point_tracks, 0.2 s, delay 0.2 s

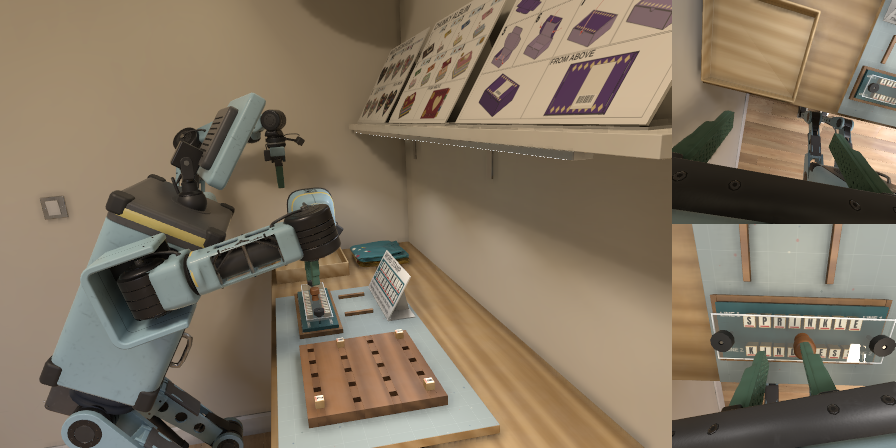R -65 154 1218, 8 97 25, 39 20 -90, 37. L -191 -144 1482, 8 97 24, 16 22 -96, 110. Base. Camera 554, -8 -97 -24
0: (307.9, 236.7, 1.188)
1: (308.5, 274.2, 1.244)
2: (315.5, 280.6, 1.192)
10: (275.7, 146.0, 1.453)
11: (280.3, 183.8, 1.419)
12: (278.9, 178.8, 1.544)
base: (0.000, 0.000, 0.000)

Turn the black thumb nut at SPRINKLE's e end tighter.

0: (311.2, 247.8, 1.097)
1: (308.8, 288.7, 1.148)
2: (322.0, 294.4, 1.105)
10: (275.6, 146.0, 1.453)
11: (280.2, 183.8, 1.419)
12: (278.9, 178.8, 1.544)
